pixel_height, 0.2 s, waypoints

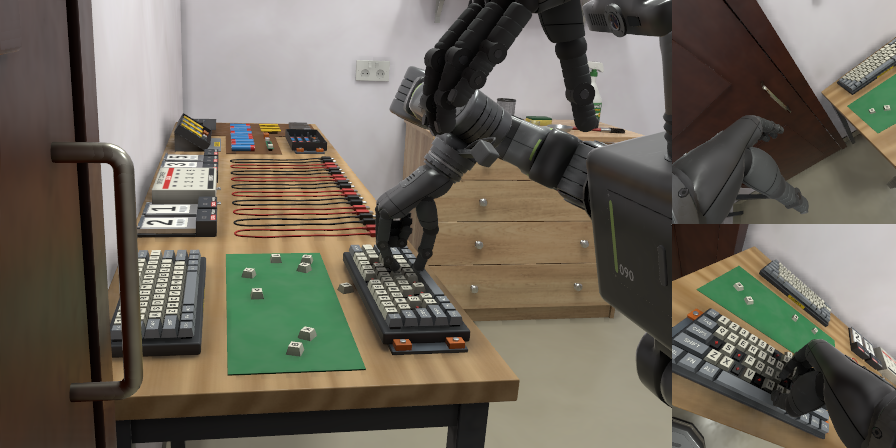R 113 337 946, 7 100 0, -99 7 -9, 10, tips 15 28 124, 16 62 124, 7 44 74, -10 40 66, -21 39 60. L 133 67 523, 0 100 0, 99 0 16, 96, tips 15 12 123, 21 -106 124, 4 -106 125, -13 -107 122, -28 -104 102. Base. Camera 387, 1 29 96, 100 -4 0

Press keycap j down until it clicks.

R408257056501499497502t500500500i499505503m500500500r500500500l500500500 L510114319 B500500500
